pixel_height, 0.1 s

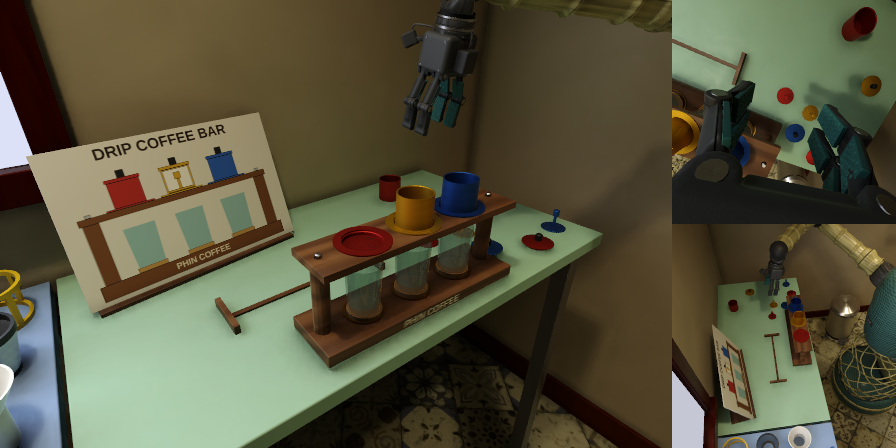R 167 168 743, -14 98 15, 76 1 66, 72. Camera 433, -2 45 89, 100 3 0

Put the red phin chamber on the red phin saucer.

R419117256497503496500
